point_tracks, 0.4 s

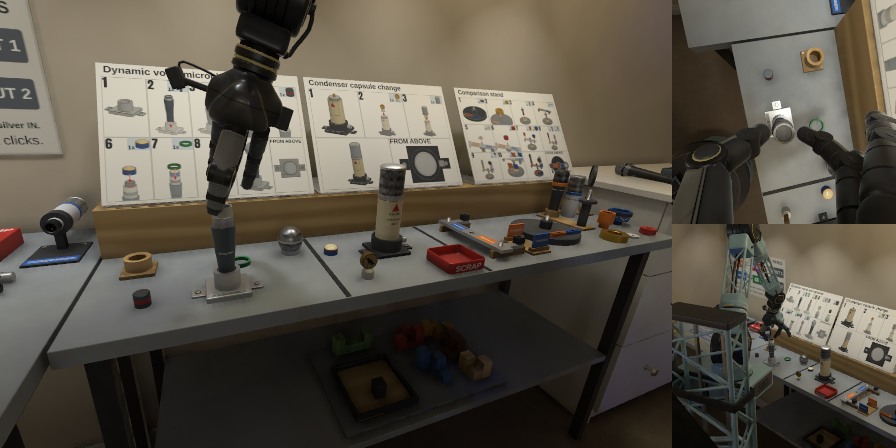R -174 -46 505, -36 88 32, -14 -38 91, 34, tips 0 -30 175, 30 108 170, 0 28 178, -30 103 173. Camera 293, 3 -94 -33
0: (241.2, 114.1, 0.467)
1: (216.4, 197.8, 0.480)
2: (222.9, 187.1, 0.530)
3: (0.000, -0.030, 0.175)
4: (0.030, 0.108, 0.170)
5: (0.000, 0.028, 0.178)
6: (-0.030, 0.103, 0.173)

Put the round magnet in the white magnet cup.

0: (204.7, 112.7, 0.445)
1: (193.3, 203.5, 0.465)
2: (184.1, 186.5, 0.507)
3: (0.000, -0.033, 0.175)
4: (0.030, 0.123, 0.158)
5: (0.000, 0.030, 0.178)
6: (-0.030, 0.123, 0.158)
